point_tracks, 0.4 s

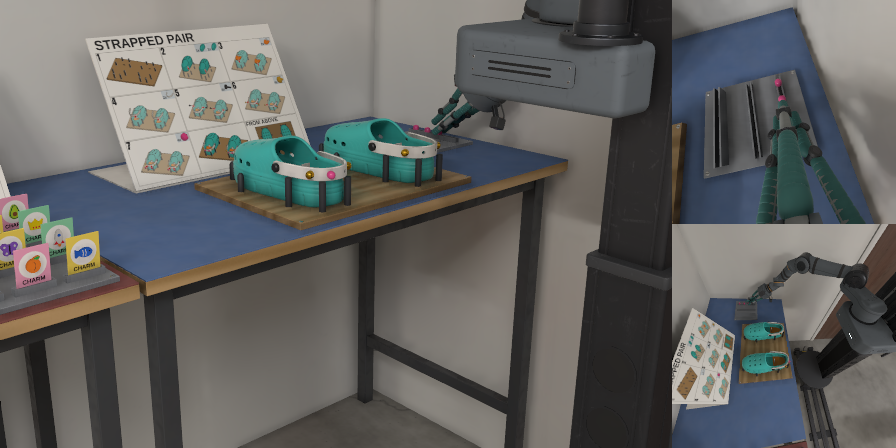R 235 -221 1936, -50 42 75, 44 -62 65, 16. Base. Camera 449, 0 -95 -32
0: (472.3, 96.5, 1.846)
1: (436.2, 129.4, 1.924)
2: (442.0, 120.5, 1.948)
base: (0.000, 0.000, 0.000)

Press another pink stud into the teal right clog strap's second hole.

0: (471.3, 68.3, 1.828)
1: (437.6, 104.5, 1.908)
2: (441.2, 96.8, 1.927)
